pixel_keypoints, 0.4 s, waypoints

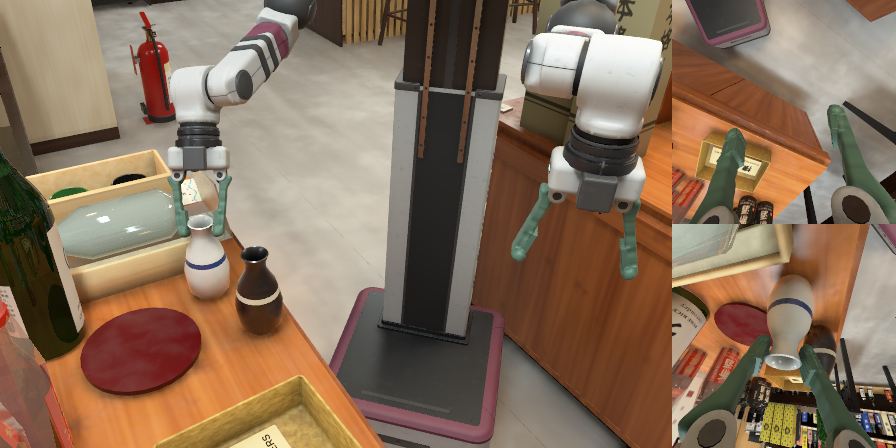R -207 5 952, 2 100 6, 100 -2 2, 34. L 264 36 689, 0 83 55, 96 16 -24, 100. Camera 1307, 0 -83 -55

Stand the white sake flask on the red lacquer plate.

R363383499359500499372500498 L759403500
